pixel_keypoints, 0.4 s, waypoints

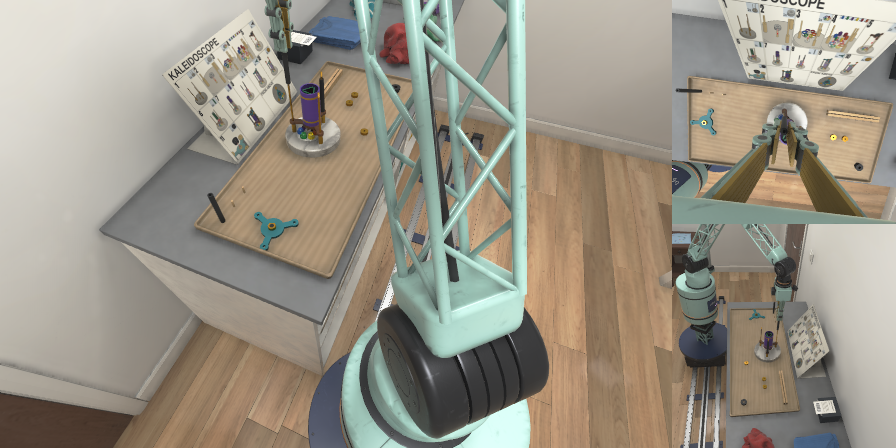R -135 -466 813, 0 58 81, 39 -75 54, 13. Base. Camera 718, 0 -57 -82

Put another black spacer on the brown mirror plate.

R444195582448270575452263569 B500500500
